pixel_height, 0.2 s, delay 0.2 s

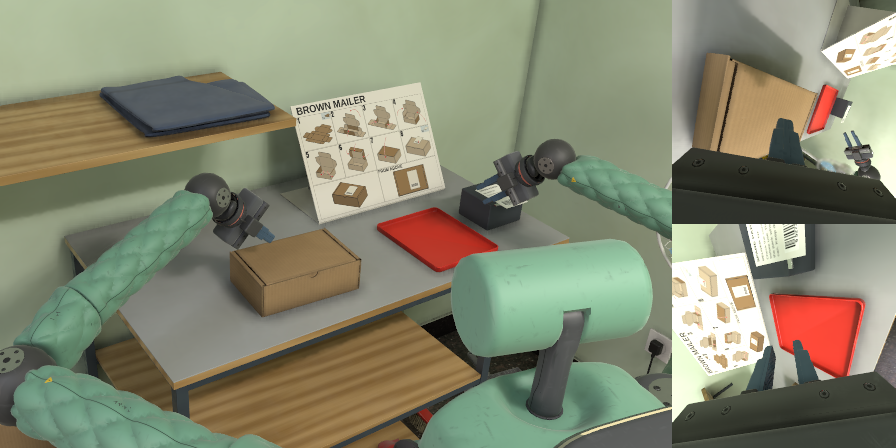R 395 823 1682, -54 67 50, 44 74 -51, 26. L -103 838 1461, 51 69 51, 55 -72 42, 0. Base. Camera 972, 2 48 88, 100 -5 0

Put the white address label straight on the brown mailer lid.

R518198117518531493500 L255231139498519490500 B500500501
